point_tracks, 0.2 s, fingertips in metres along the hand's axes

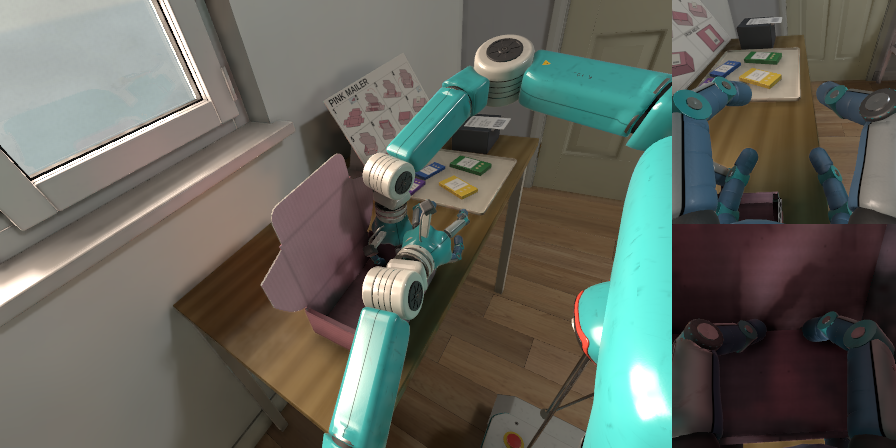R 128 74 703, 17 74 65, -18 -63 76, 39, tips 0 -27 122, 27 0 122, 0 26 122, -26 0 122. L 205 -1 607, 57 -46 68, 55 -40 -74, 67, tips 0 40 123, 39 0 123, 0 -40 123, -40 0 123. Base. Camera 1273, -20 -76 -61
0: (390.6, 215.3, 0.624)
1: (398.1, 266.6, 0.680)
2: (389.5, 247.5, 0.725)
3 thumb: (0.000, -0.027, 0.122)
4 index: (0.027, 0.000, 0.122)
5 middle: (0.000, 0.026, 0.122)
6 ring: (-0.026, 0.000, 0.122)
10: (418.0, 256.3, 0.526)
11: (462.7, 212.7, 0.575)
12: (426.0, 231.2, 0.639)
13 thumb: (0.000, 0.040, 0.123)
14 index: (0.039, 0.000, 0.123)
15 middle: (0.000, -0.040, 0.123)
16 ring: (-0.040, 0.000, 0.123)
base: (0.000, 0.000, 0.000)

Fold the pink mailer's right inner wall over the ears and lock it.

0: (391.0, 215.8, 0.625)
1: (398.6, 267.1, 0.681)
2: (389.9, 247.9, 0.725)
3 thumb: (0.000, -0.027, 0.123)
5 middle: (0.000, 0.025, 0.122)
10: (418.0, 256.5, 0.527)
11: (462.5, 213.0, 0.576)
12: (426.0, 231.4, 0.640)
14 index: (0.040, 0.000, 0.123)
